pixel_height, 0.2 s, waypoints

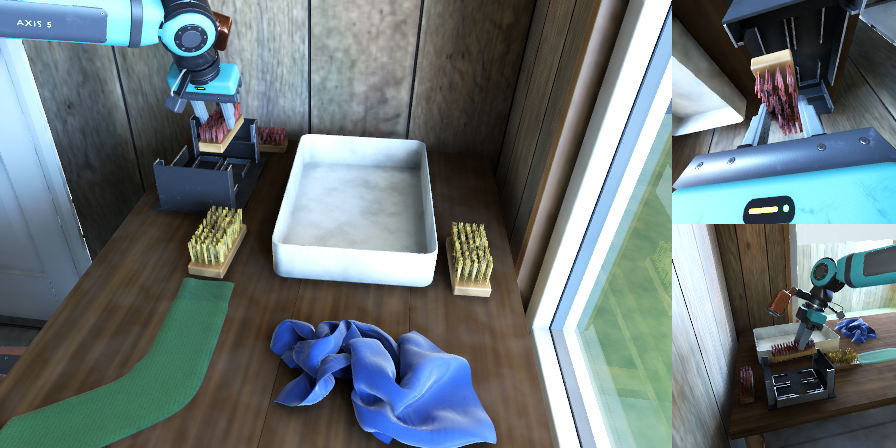R -205 431 905, 5 91 41, -99 0 11, 37. Base. Camera 587, 2 59 81, 100 -3 0

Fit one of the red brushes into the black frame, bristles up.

R220142109499501501490 B500500500
